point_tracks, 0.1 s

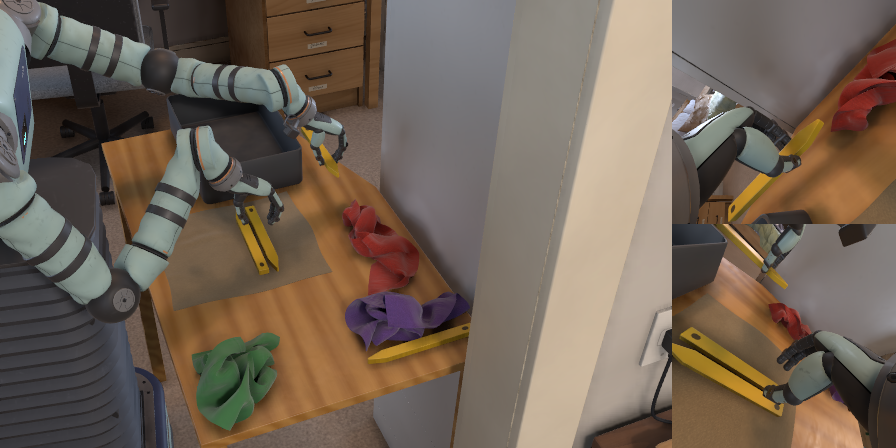R -148 -11 1599, 0 78 63, 98 -12 15, 34, tips 13 16 105, 18 63 106, 3 63 105. L -14 -132 1720, 0 78 62, -94 22 -27, 15, tips 13 -24 104, 17 -51 105, 4 -52 105. Base. Camera 1877, 0 -78 -63
0: (253.0, 164.9, 1.523)
1: (242.5, 218.6, 1.595)
2: (271.1, 215.3, 1.603)
3: (0.013, 0.016, 0.105)
4: (0.018, 0.063, 0.106)
5: (0.003, 0.063, 0.105)
10: (327.6, 107.0, 1.645)
11: (320.1, 159.7, 1.715)
12: (336.1, 156.4, 1.724)
13: (0.013, -0.024, 0.104)
14: (0.017, -0.051, 0.105)
15: (0.004, -0.052, 0.105)
base: (0.000, 0.000, 0.000)

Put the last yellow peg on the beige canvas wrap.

0: (262.8, 168.7, 1.497)
1: (251.5, 222.0, 1.571)
2: (280.7, 220.7, 1.574)
5: (0.003, 0.062, 0.105)
10: (326.0, 106.7, 1.627)
11: (321.8, 159.3, 1.699)
12: (331.1, 157.4, 1.705)
13: (0.015, -0.044, 0.098)
14: (0.017, -0.038, 0.100)
15: (0.003, -0.045, 0.102)
